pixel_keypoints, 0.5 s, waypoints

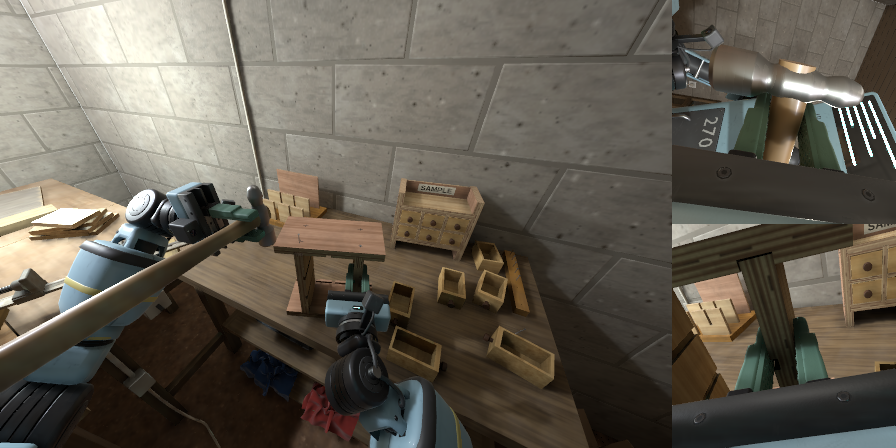R 47 102 488, 9 -59 80, 100 6 -6, 18. L -125 2 332, 93 10 -36, -10 -85 -51, 25. Base. Head -4 35. Camera 1331, 0 -82 -57

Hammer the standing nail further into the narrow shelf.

R520646499516568500525569502 L349477490403476508407494471 B500500500 E501500
